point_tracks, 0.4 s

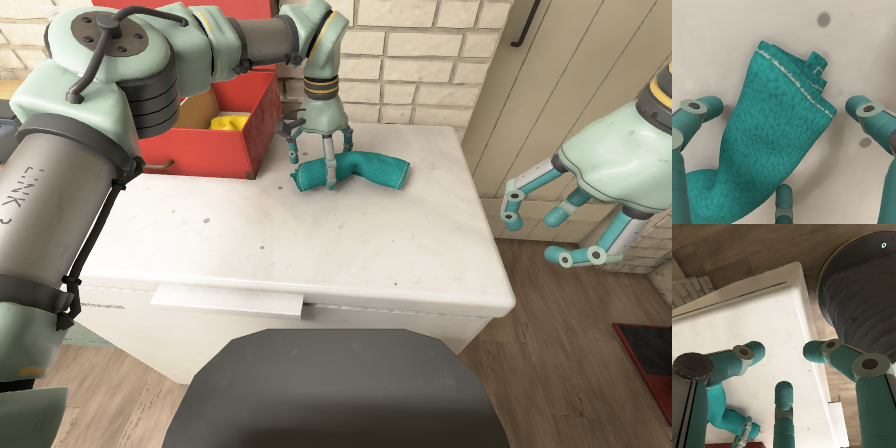R 238 6 331, -5 56 83, -79 49 -38, 40, tips 0 -28 147, 24 14 146, -24 14 147. L -25 -128 613, 0 67 74, -96 -22 19, 117, tips 0 67 147, 57 -33 147, -58 -33 147. Base. Head 0 48. Camera 401, 0 -67 -75
0: (639.8, 147.3, 0.231)
1: (555.4, 215.7, 0.342)
2: (528.6, 241.4, 0.319)
3: (0.000, -0.028, 0.147)
4: (0.024, 0.014, 0.146)
5: (-0.024, 0.014, 0.147)
10: (321.3, 108.3, 0.523)
11: (293.2, 157.1, 0.626)
12: (354.3, 168.5, 0.599)
13: (0.000, 0.067, 0.147)
14: (0.057, -0.033, 0.147)
15: (-0.058, -0.033, 0.147)
base: (0.000, 0.000, 0.000)
head: (0.001, 0.839)

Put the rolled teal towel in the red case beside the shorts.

0: (639.9, 147.3, 0.231)
1: (555.6, 215.7, 0.342)
2: (528.7, 241.5, 0.319)
3: (0.000, -0.027, 0.147)
10: (321.4, 114.8, 0.532)
11: (293.6, 161.9, 0.634)
12: (354.0, 173.3, 0.608)
15: (-0.057, -0.033, 0.147)
